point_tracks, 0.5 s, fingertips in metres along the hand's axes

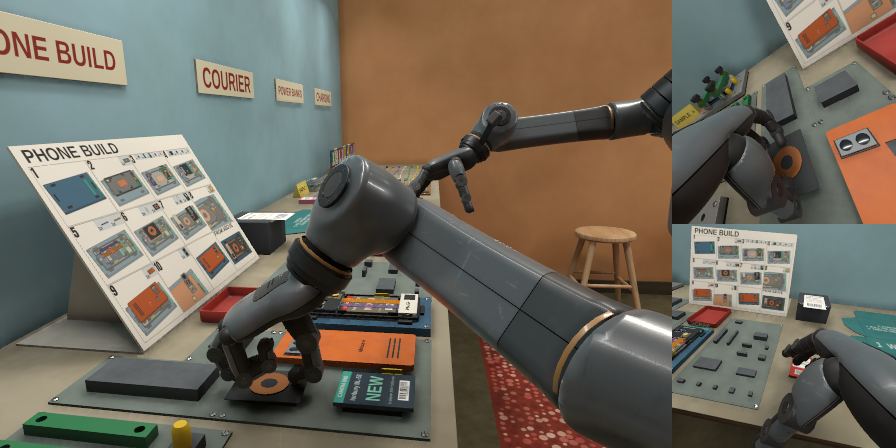R 203 -36 954, -15 94 -30, -94 -4 33, 96, tips 17 -13 122, 29 106 123, 6 107 125, -18 107 121. L -71 170 503, 5 97 24, 100 -6 3, 25, tips 17 -18 108, 26 -74 110, 6 -44 64, -14 -43 57. Base. Camera 1083, -3 -98 -21
0: (442.0, 150.9, 0.991)
1: (467.2, 205.7, 0.935)
2: (408.2, 204.0, 0.974)
3 thumb: (0.017, -0.013, 0.122)
4 index: (0.029, 0.106, 0.123)
5 middle: (0.006, 0.107, 0.125)
6 ring: (-0.018, 0.107, 0.121)
10: (257.3, 277.4, 0.474)
11: (288.7, 383.4, 0.504)
12: (245.9, 386.3, 0.502)
13 thumb: (0.017, -0.018, 0.108)
14 index: (0.026, -0.074, 0.110)
15 middle: (0.006, -0.044, 0.064)
16 ring: (-0.014, -0.043, 0.057)
base: (0.000, 0.000, 0.000)

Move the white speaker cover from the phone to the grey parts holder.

4 index: (0.029, 0.106, 0.124)
10: (256.8, 272.6, 0.473)
11: (288.8, 379.1, 0.503)
12: (245.1, 382.0, 0.501)
13 thumb: (0.016, -0.017, 0.108)
14 index: (0.027, -0.075, 0.109)
15 middle: (0.006, -0.044, 0.074)
16 ring: (-0.013, -0.041, 0.065)
